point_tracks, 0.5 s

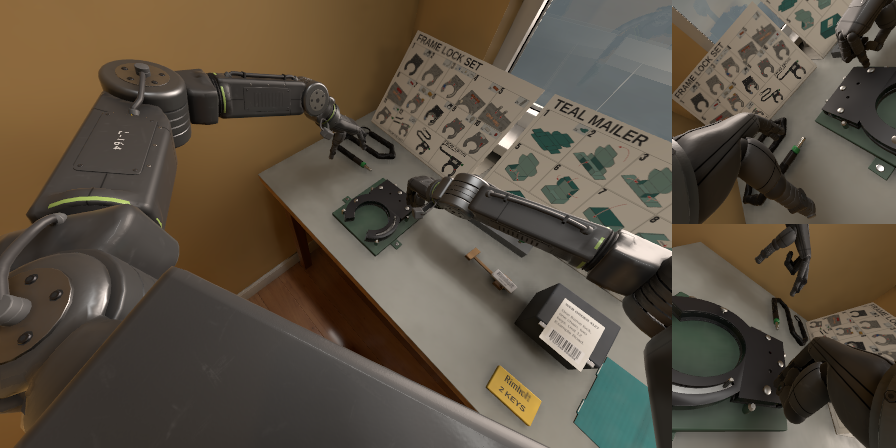R 200 -59 662, -3 43 90, -27 -87 40, 0, tips 18 37 68, 15 40 105, 5 37 62, -9 33 56, -19 32 50. L 33 -208 695, 0 54 84, -90 37 -24, 81, tips 13 11 103, 20 -89 104, 6 -90 105, -9 -33 55, -18 -33 50. Base. Camera 1368, 0 -54 -84
0: (425.0, 174.2, 0.553)
1: (410.3, 204.3, 0.658)
2: (407.4, 198.1, 0.666)
3: (0.018, 0.037, 0.068)
4: (0.015, 0.040, 0.105)
5: (0.005, 0.037, 0.062)
6: (-0.009, 0.033, 0.056)
7: (-0.019, 0.032, 0.050)
10: (348.4, 110.6, 0.594)
11: (330.5, 155.1, 0.683)
12: (361.9, 144.5, 0.707)
13: (0.013, 0.011, 0.103)
14: (0.020, -0.089, 0.104)
15: (0.006, -0.090, 0.105)
16: (-0.009, -0.033, 0.055)
17: (-0.018, -0.033, 0.050)
base: (0.000, 0.000, 0.000)

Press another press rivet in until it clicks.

0: (423.5, 177.6, 0.560)
1: (409.2, 207.0, 0.664)
2: (406.3, 200.8, 0.672)
4: (0.014, 0.040, 0.104)
10: (348.3, 110.8, 0.594)
11: (330.4, 155.2, 0.683)
12: (361.9, 144.6, 0.707)
13: (0.012, 0.011, 0.103)
